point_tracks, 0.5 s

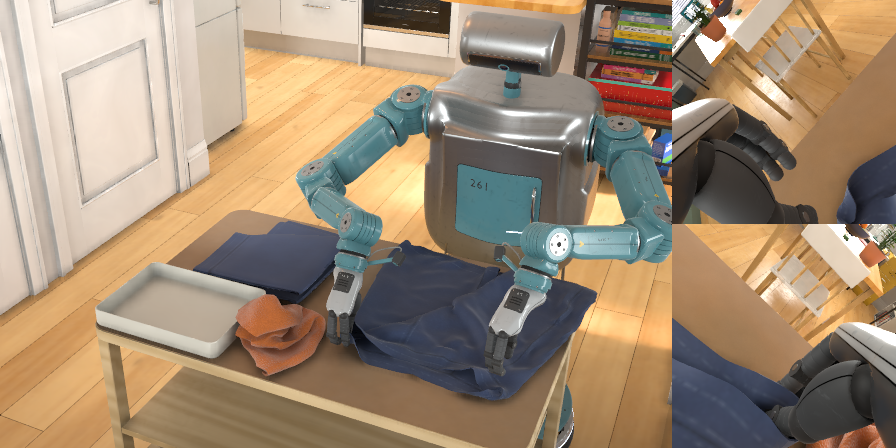R 17 226 1697, 0 88 47, -42 42 -80, 0, tips 14 40 125, 21 51 126, 4 51 125. L 294 240 1525, 0 88 47, 57 -38 73, 36, tips 15 -22 124, 21 -72 125, 4 -72 125. Base. Camera 1829, 0 -88 -47
0: (344.0, 285.7, 1.641)
1: (345.7, 334.7, 1.705)
2: (341.5, 340.1, 1.689)
3: (0.014, 0.040, 0.125)
4: (0.021, 0.051, 0.126)
5: (0.004, 0.051, 0.125)
10: (507.7, 301.4, 1.468)
11: (507.8, 350.6, 1.545)
12: (494.3, 366.3, 1.504)
13: (0.015, -0.022, 0.124)
14: (0.021, -0.072, 0.125)
15: (0.004, -0.072, 0.125)
base: (0.000, 0.000, 0.000)

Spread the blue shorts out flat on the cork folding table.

3: (0.017, 0.056, 0.119)
4: (0.020, 0.040, 0.121)
5: (0.004, 0.046, 0.123)
10: (515.8, 274.8, 1.481)
11: (518.1, 325.8, 1.555)
12: (500.1, 338.8, 1.519)
14: (0.021, -0.073, 0.125)
